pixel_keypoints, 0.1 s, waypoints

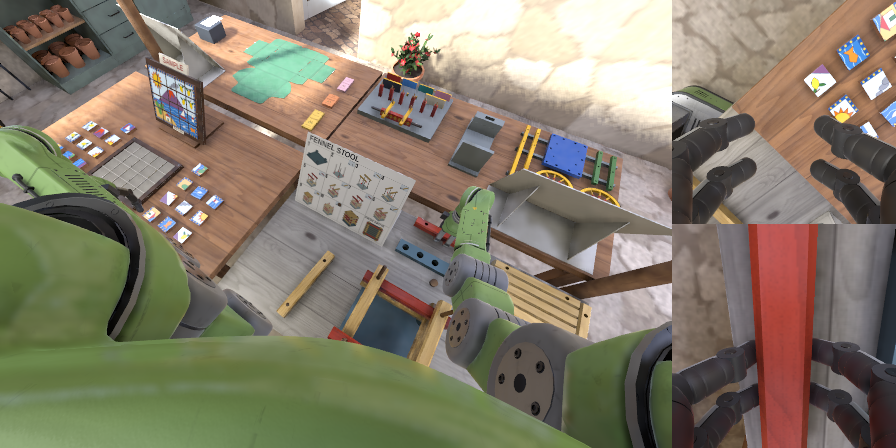R 415 44 942, 0 44 90, -53 76 -37, 27, tips 18 -21 146, 18 22 146, -18 21 146, -18 -22 146. L -542 -12 641, -1 44 90, -27 -87 42, 41, tips 19 28 146, 18 -29 147, -18 -29 146, -18 29 146. Base. Camera 908, 0 -44 -90

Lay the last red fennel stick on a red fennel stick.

R622485448609503452606512457t500532484i500456474m500456474r500543475 L254455500296477500294507499i500500500m500501500r500500500 B501500500
